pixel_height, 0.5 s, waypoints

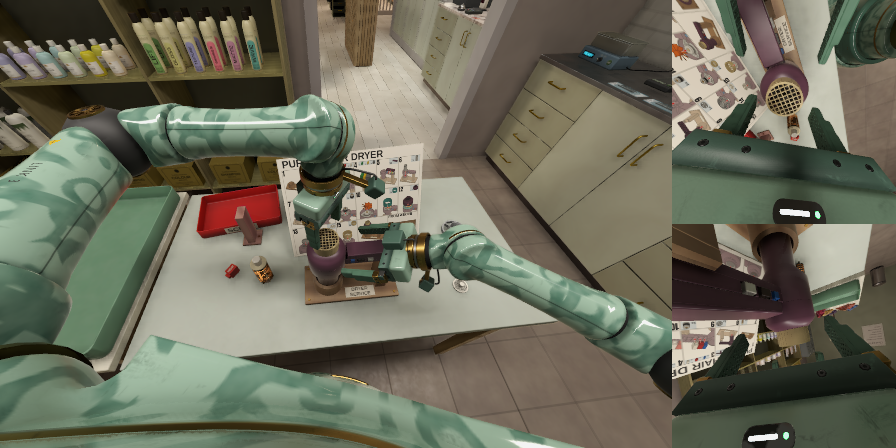R 45 423 257, -82 48 31, -36 0 -93, 106. L -21 367 274, 0 100 0, -48 0 -88, 73. Base. Head 12 52. Camera 643, 0 79 61, 100 0 0

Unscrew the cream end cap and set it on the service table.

R334252191500500500500 L325239233 B500500500 E499500
